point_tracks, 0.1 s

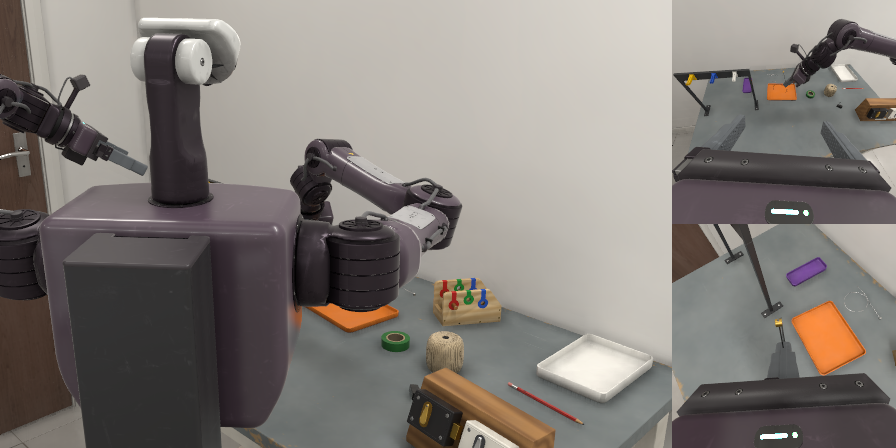R -79 43 1654, -14 58 80, 97 -8 24, 0. L -387 -118 1413, 71 38 59, 52 29 -81, 110. Base. Camera 777, 0 -95 -32
0: (305.1, 210.1, 1.558)
1: (294.5, 243.0, 1.652)
2: (303.4, 242.2, 1.657)
10: (69.7, 131.0, 1.341)
11: (139.3, 167.8, 1.360)
12: (118.6, 152.4, 1.465)
base: (0.000, 0.000, 0.000)

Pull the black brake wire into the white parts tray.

0: (305.2, 210.1, 1.558)
1: (294.6, 243.0, 1.652)
2: (303.5, 242.2, 1.657)
10: (69.7, 131.0, 1.341)
11: (139.3, 167.9, 1.360)
12: (118.7, 152.4, 1.465)
